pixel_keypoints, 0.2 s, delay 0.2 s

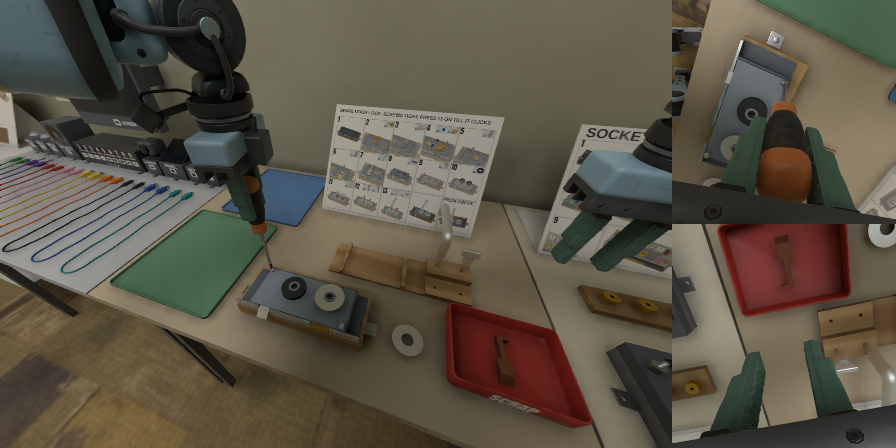R 308 39 278, 0 76 65, -96 -19 22, 32. L -130 -29 351, 0 75 66, 12 -65 75, 29. Base. Camera 419, 0 -76 -65

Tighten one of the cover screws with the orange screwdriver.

R841412499 L394360513418470480417481543
